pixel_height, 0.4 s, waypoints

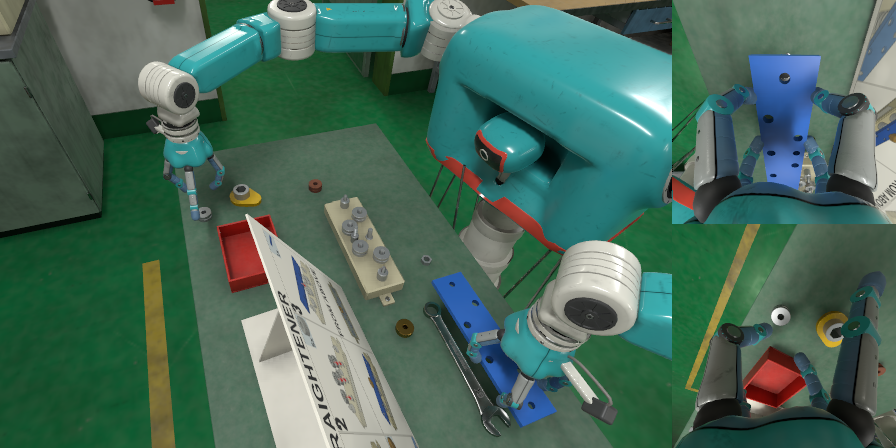R -249 548 576, 1 100 0, 98 -1 18, 39, tips 0 -26 123, 90 0 114, 0 26 123, -90 0 114. L 265 521 204, -1 100 1, -42 0 -91, 72, tips 0 43 123, 42 0 123, 0 -43 123, -42 0 123. Base. Camera 640, 4 75 66, 100 -5 0

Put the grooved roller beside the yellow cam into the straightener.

R196188085500499501499t500500500i504500497m500499500r496500497 L508368119500500500485t500469490i452496476m498549475r550496474 B500500500
